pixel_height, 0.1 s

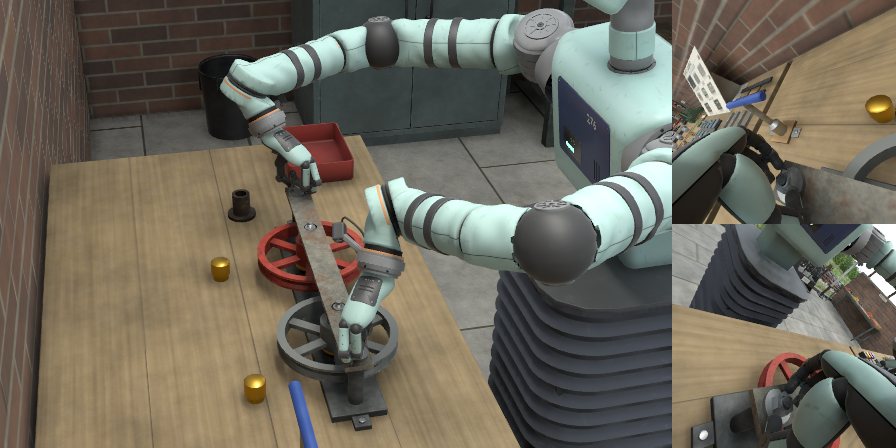R -64 873 1487, 0 100 0, 77 0 -64, 16, tips 14 20 91, 14 59 91, 6 37 63. L 30 873 1052, 0 100 0, 36 0 93, 15, tips 14 -20 90, 14 -60 91, 6 -36 62. Base. Camera 970, 0 53 85, 100 0 0

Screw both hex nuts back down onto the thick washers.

R296190097500501500497t500503500i500496501m500500500 L355353096500502500498t501497500i501504500m500500500 B500500500
